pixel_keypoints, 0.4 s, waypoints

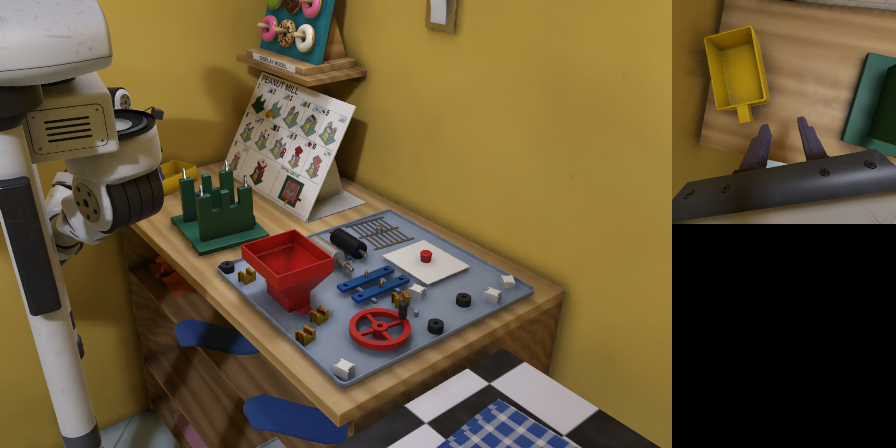R -456 -122 1564, 20 67 71, 86 23 -45, 38. Base. Camera 693, 1 -89 -46

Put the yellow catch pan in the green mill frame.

R284364520297415519314422519 B500500500
